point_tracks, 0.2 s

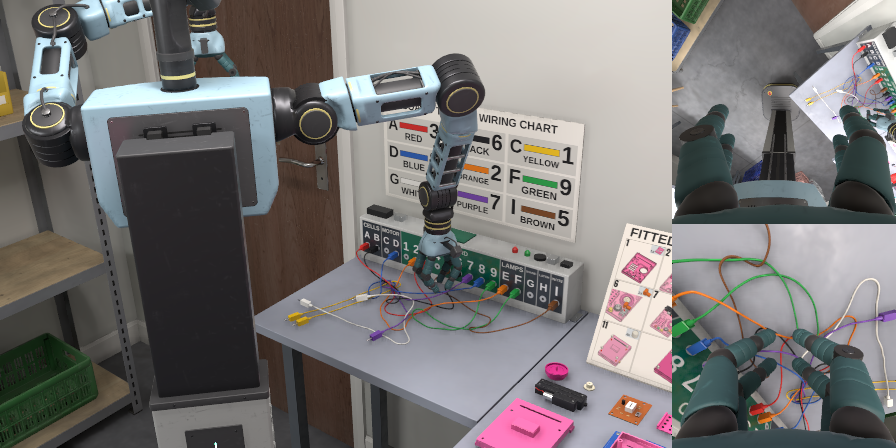R 236 135 1764, 6 91 41, -91 21 -36, 16, tips 18 -16 131, 19 17 131, -19 17 131, -19 -16 131. L -283 -303 1727, 5 91 40, 99 -9 8, 112, tips 19 66 131, 19 -66 131, -19 -66 131, -19 66 131. Base. Camera 936, -5 -91 -40
0: (436.8, 234.4, 1.715)
1: (443.6, 279.4, 1.771)
2: (430.0, 283.3, 1.758)
3: (0.018, -0.016, 0.131)
4: (0.019, 0.017, 0.131)
5: (-0.019, 0.017, 0.131)
6: (-0.019, -0.016, 0.131)
10: (203.5, 35.6, 1.678)
11: (239.0, 87.1, 1.732)
12: (180.6, 91.6, 1.722)
13: (0.019, 0.066, 0.131)
14: (0.019, -0.066, 0.131)
15: (-0.019, -0.066, 0.131)
16: (-0.019, 0.066, 0.131)
base: (0.000, 0.000, 0.000)

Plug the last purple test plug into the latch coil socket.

0: (425.2, 238.9, 1.699)
1: (429.9, 283.5, 1.759)
2: (420.5, 289.5, 1.734)
6: (-0.019, -0.017, 0.131)
10: (203.5, 35.7, 1.679)
11: (239.1, 87.1, 1.732)
12: (180.6, 91.6, 1.722)
